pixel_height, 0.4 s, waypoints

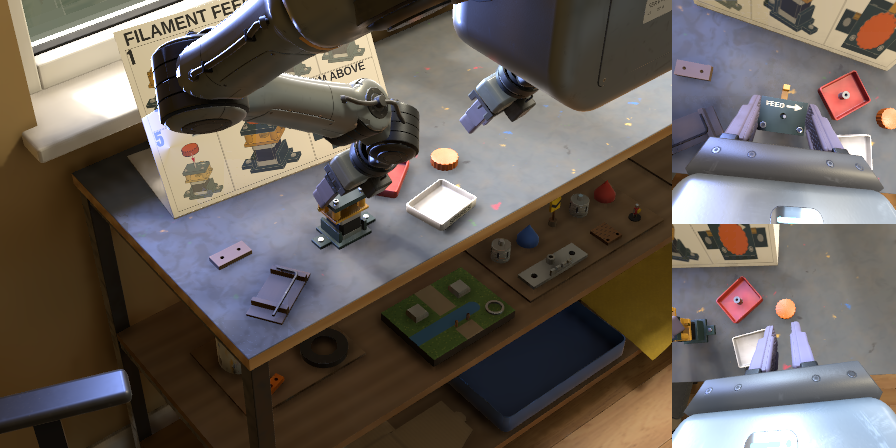R 199 1023 1424, -36 84 40, 74 0 67, 22. L -13 1063 1308, -34 82 46, 79 -1 61, 63. Base. Camera 1148, -1 66 76, 100 2 0

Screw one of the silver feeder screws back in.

R476118125 L340187085500500500512 B500500500
